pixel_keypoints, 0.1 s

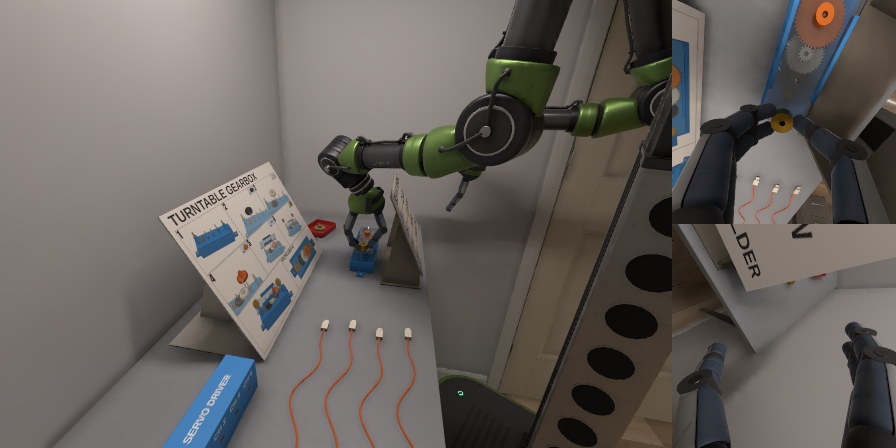R 308 -110 955, -64 52 56, -63 -78 1, 126, tips 0 -75 146, 12 74 147, -12 74 147. L 73 50 804, -1 92 39, 100 -1 5, 18, tips 0 18 145, 12 -17 146, -12 -17 146. Base. Camera 443, 1 -92 -39

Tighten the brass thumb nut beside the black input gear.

R632409500t500500500m500500500 L529462500533523515521530486t500505500i500494500m500495500 B500500500
